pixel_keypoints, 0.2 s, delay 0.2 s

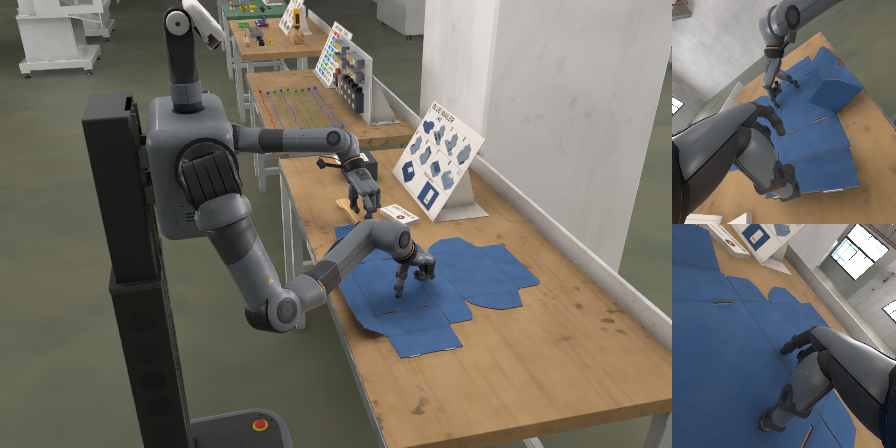R 204 158 1610, 3 87 49, 74 -35 57, 65, tips 17 -12 121, 28 95 126, 6 44 75, -13 40 67. L 80 -23 1793, 6 92 38, -54 -29 79, 28, tips 17 -15 108, 27 -76 109, 6 -44 75, -13 -40 66. Base. Camera 907, -1 -89 -46

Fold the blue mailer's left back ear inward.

R578537502568603505585587499t502503501i500495501m500500500r500500500 L556421510552476509563482511t500500499i500500500m500500500r500500500 B500500500
